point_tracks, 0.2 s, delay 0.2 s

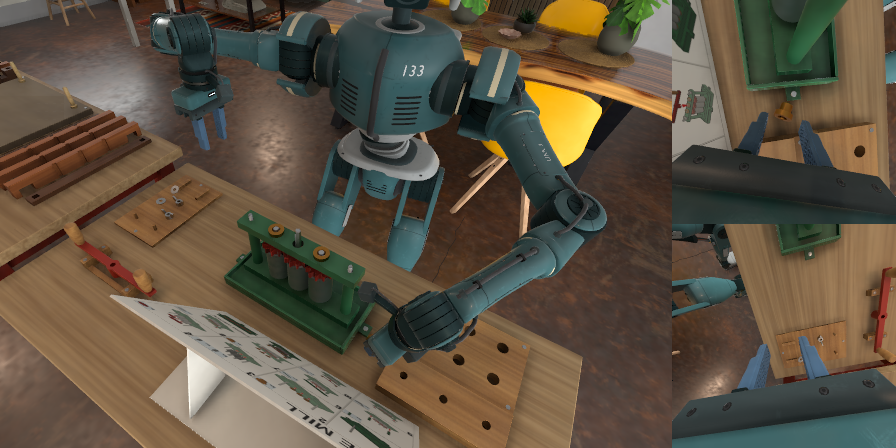R -266 -185 788, -5 70 71, -52 59 -62, 41. L 83 213 667, -22 42 88, 78 -47 41, 44. Base. Camera 1475, 5 -70 -72
0: (200.1, 83.0, 0.702)
1: (222.1, 131.1, 0.806)
2: (201.5, 143.6, 0.769)
10: (406.1, 329.2, 0.561)
11: (392.9, 329.3, 0.680)
12: (367.5, 350.4, 0.654)
base: (0.000, 0.000, 0.000)

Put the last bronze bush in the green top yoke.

10: (408.7, 345.6, 0.566)
11: (393.5, 336.5, 0.688)
12: (364.4, 351.1, 0.665)
